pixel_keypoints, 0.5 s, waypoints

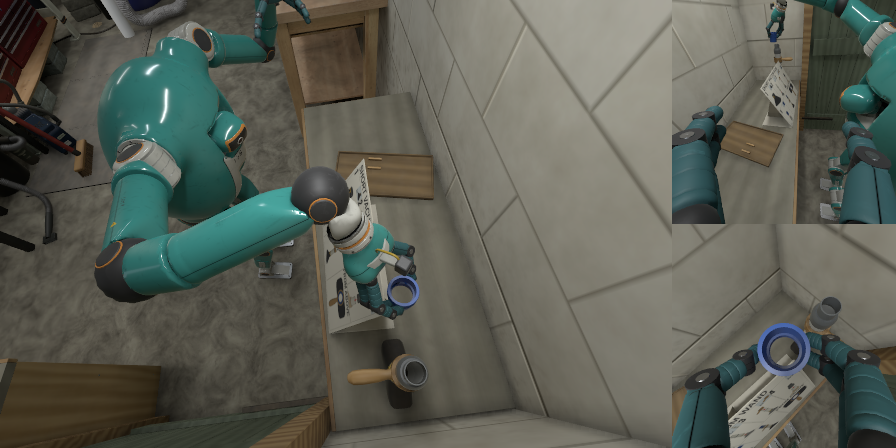R 109 112 503, 55 63 56, -57 76 -30, 41, tips 0 -30 145, 12 29 147, -12 28 146. L -154 -569 856, 27 95 -13, -96 28 7, 126, tips 0 75 145, 12 -74 147, -12 -74 147. Base. Camera 1697, -8 -44 -89

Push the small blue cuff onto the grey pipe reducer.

R540641421583676424568715431t500533486i500472490m500473491 L435150500 B500500500
